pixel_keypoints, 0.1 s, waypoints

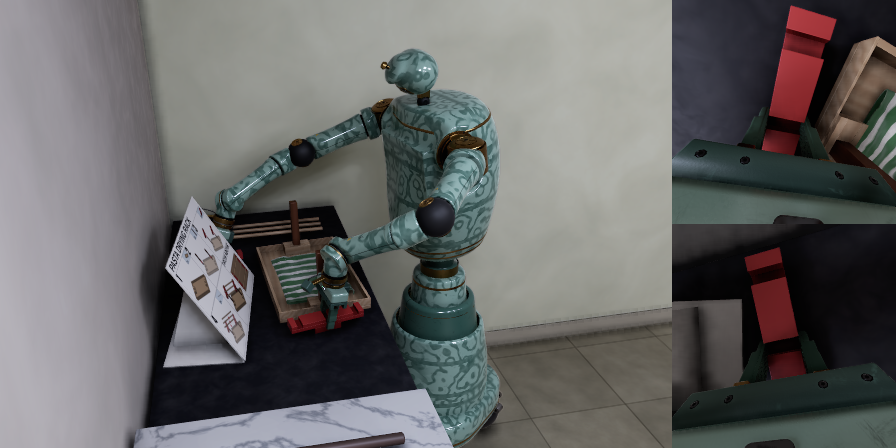R -404 121 2142, -31 94 13, -29 -23 93, 39. L -24 260 1805, -14 87 47, -37 -49 79, 39. Base. Camera 1002, -3 -91 -41

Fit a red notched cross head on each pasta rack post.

R385498498375551507375548490 L497581498487628495493644500 B500500500
